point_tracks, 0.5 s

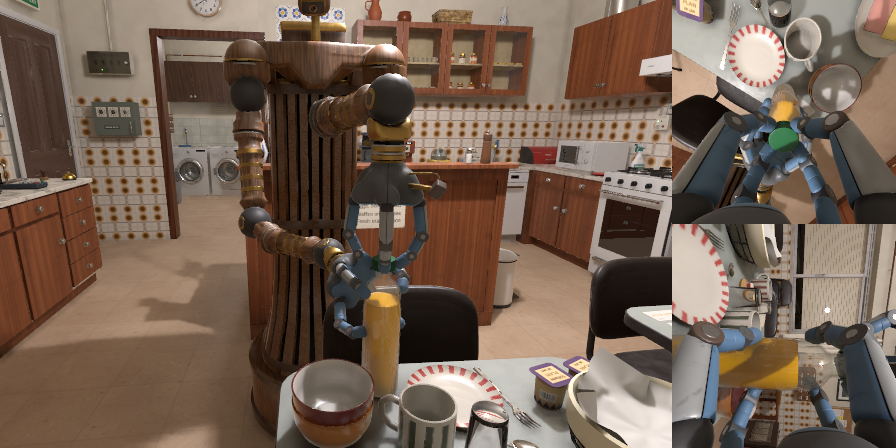R 88 161 738, 38 29 -88, -63 -61 -48, 92, tips 0 -55 178, 53 0 178, 0 56 178, -58 1 178. L 90 65 710, 0 97 24, -11 24 -96, 36, tips 0 27 178, 28 -1 178, -1 -28 179, -29 0 179. Camera 1222, 1 -97 -25
0: (354.5, 279.9, 0.844)
1: (396.8, 320.5, 0.765)
2: (363.5, 291.1, 0.712)
3: (0.000, -0.055, 0.178)
4: (0.053, 0.000, 0.178)
5: (0.000, 0.056, 0.178)
6: (-0.058, 0.001, 0.178)
10: (385.8, 194.2, 0.680)
11: (383.6, 263.4, 0.683)
12: (383.3, 253.5, 0.736)
13: (0.000, 0.027, 0.178)
14: (0.028, -0.001, 0.178)
15: (-0.001, -0.028, 0.179)
16: (-0.029, 0.000, 0.179)

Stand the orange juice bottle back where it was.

0: (354.5, 280.3, 0.845)
1: (394.7, 319.2, 0.763)
2: (365.8, 293.8, 0.717)
3: (0.000, -0.040, 0.174)
4: (0.030, 0.005, 0.170)
5: (0.004, 0.032, 0.171)
6: (-0.037, -0.005, 0.172)
10: (385.2, 201.2, 0.684)
11: (383.0, 268.5, 0.694)
12: (382.8, 261.1, 0.732)
13: (-0.002, 0.009, 0.169)
14: (0.004, 0.000, 0.166)
15: (-0.003, 0.001, 0.162)
16: (-0.007, -0.004, 0.168)
